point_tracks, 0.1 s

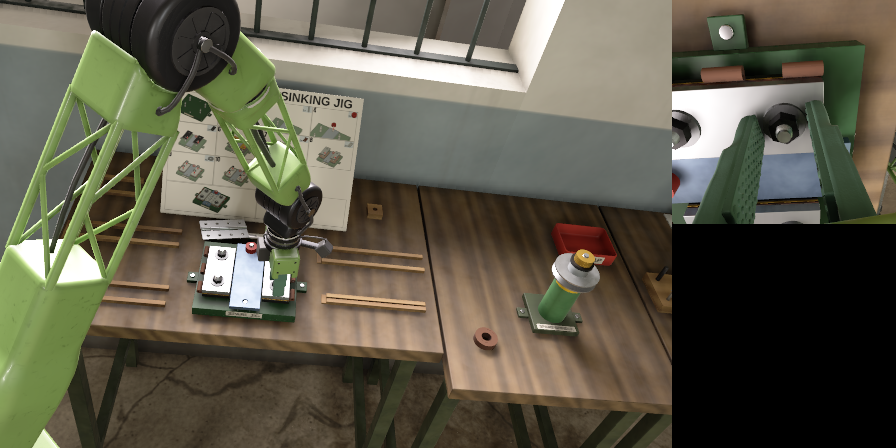R -119 125 1259, -15 72 68, 20 70 -69, 31. Base. Camera 1003, 15 -72 -68
0: (281.2, 243.9, 1.178)
1: (273.7, 276.2, 1.277)
2: (277.2, 295.7, 1.242)
base: (0.000, 0.000, 0.000)

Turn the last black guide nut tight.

0: (281.4, 242.8, 1.176)
1: (273.5, 273.4, 1.278)
2: (277.7, 296.7, 1.236)
